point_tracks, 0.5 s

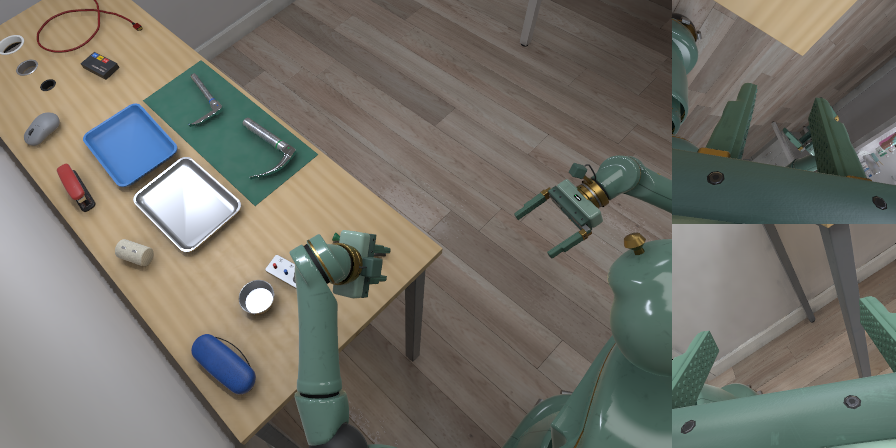R 434 18 1158, -79 59 17, -36 -67 64, 110. L 85 75 1006, 55 6 83, 14 -99 -2, 42. Camera 1874, -11 -50 -86
0: (584.0, 198.4, 1.137)
1: (554.5, 252.9, 1.116)
2: (518.2, 211.7, 1.200)
10: (346.1, 263.0, 0.906)
11: (382.5, 246.7, 1.006)
12: (377.8, 279.2, 1.007)

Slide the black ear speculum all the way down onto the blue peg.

0: (578.5, 210.4, 1.177)
1: (549.8, 263.1, 1.156)
2: (515.0, 222.3, 1.239)
10: (348.6, 275.0, 0.946)
11: (383.4, 258.1, 1.045)
12: (378.9, 289.4, 1.047)
